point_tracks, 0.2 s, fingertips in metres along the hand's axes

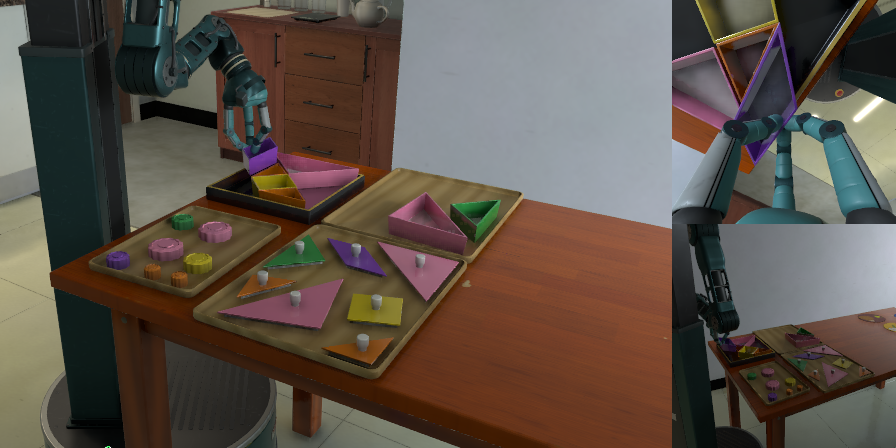R -184 -165 1502, 5 93 36, -89 -12 43, 0, tips 0 -9 152, 7 4 150, -6 4 151. Base. Camera 530, 4 -91 -40
0: (243.5, 89.4, 1.459)
1: (252.9, 146.1, 1.497)
2: (244.9, 145.4, 1.506)
3 thumb: (0.000, -0.009, 0.152)
4 index: (0.007, 0.004, 0.150)
5 middle: (-0.006, 0.004, 0.151)
base: (0.000, 0.000, 0.000)

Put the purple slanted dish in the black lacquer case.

0: (243.8, 92.0, 1.460)
1: (254.7, 148.6, 1.497)
2: (243.7, 147.7, 1.509)
3 thumb: (-0.001, 0.018, 0.134)
4 index: (0.000, -0.013, 0.142)
5 middle: (0.008, -0.015, 0.138)
